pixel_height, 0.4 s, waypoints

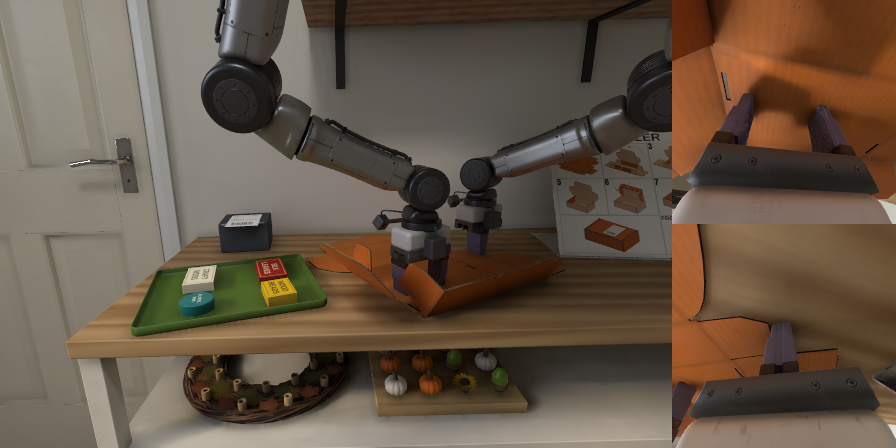R 320 276 824, 0 100 0, 89 0 46, 0. L 146 273 633, 0 100 0, 89 0 46, 69. Base. Camera 288, -1 25 97, 100 3 0

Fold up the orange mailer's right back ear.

R477242025500499500500 L420274027500499500501 B500500500
